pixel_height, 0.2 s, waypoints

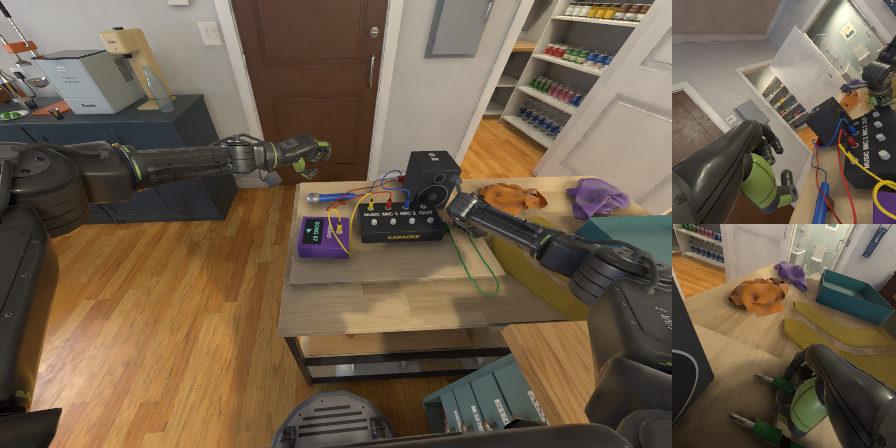R 432 565 527, -1 93 37, 100 0 4, 1, tips 18 34 106, 19 57 107, 7 43 65, -9 40 58, -21 40 53. L -40 338 553, 48 79 39, -66 62 -43, 14, tips 17 -27 106, 17 -68 108, 7 -44 74, -10 -40 66, -21 -39 60. Base. Camera 577, 0 72 70, 100 0 0

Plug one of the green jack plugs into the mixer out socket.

R462225022500500499499t502517490i504483489m500501498r499501498l500501499 L321166239500500500501t500501500i500500500m500500500r500500499l500500499 B500500500
